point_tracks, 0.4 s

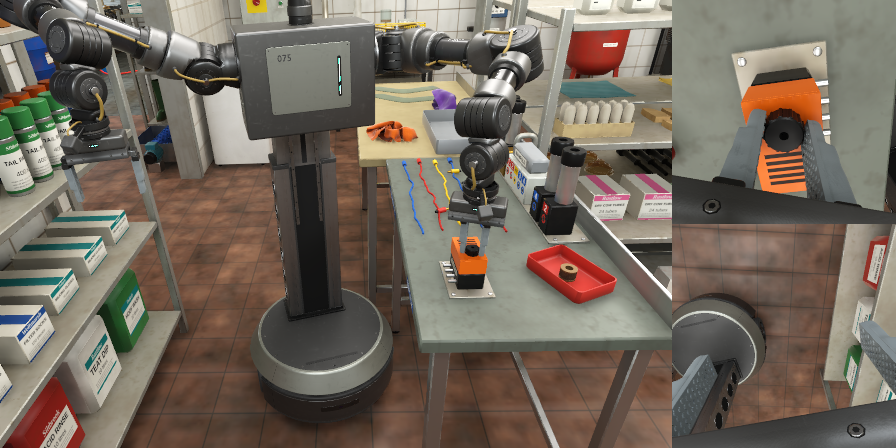R -465 -68 953, 4 86 50, -97 16 -20, 110. L 295 52 994, 4 86 50, -93 -16 34, 29. Base. Camera 660, -4 -86 -50
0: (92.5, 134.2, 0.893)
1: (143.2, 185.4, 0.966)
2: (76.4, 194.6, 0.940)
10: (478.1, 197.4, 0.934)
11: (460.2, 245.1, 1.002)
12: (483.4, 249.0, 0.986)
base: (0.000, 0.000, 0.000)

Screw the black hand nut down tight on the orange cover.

0: (92.5, 134.3, 0.893)
1: (143.2, 185.5, 0.966)
2: (76.4, 194.7, 0.940)
10: (478.0, 197.5, 0.934)
11: (467.3, 242.5, 1.010)
12: (476.2, 251.8, 0.978)
